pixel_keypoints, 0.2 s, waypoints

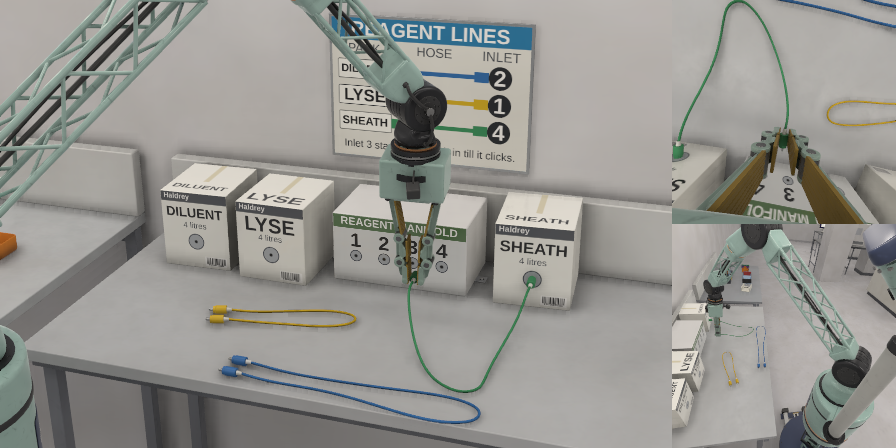R 148 87 2122, 2 89 46, -97 -9 23, 15. Base. Camera 1909, -2 -92 -39

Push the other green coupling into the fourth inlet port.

R589484512595568512586566512 B500500500
